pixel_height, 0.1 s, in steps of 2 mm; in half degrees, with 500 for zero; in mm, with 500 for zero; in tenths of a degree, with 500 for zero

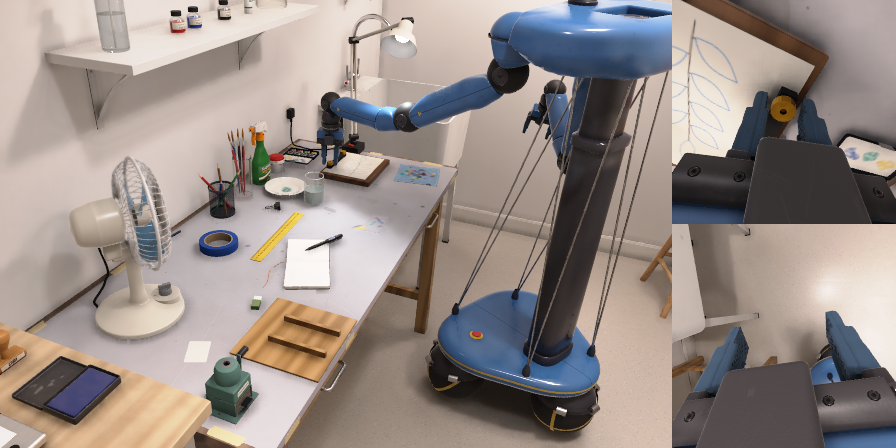R 824 799 2240, -2 90 43, 94 16 -30, 80. L -4 849 2021, 0 100 0, -99 0 16, 33. Base. Camera 1660, 1 48 87, 100 -2 0

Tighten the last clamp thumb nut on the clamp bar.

R535131430 L329160405500491500467 B500500500
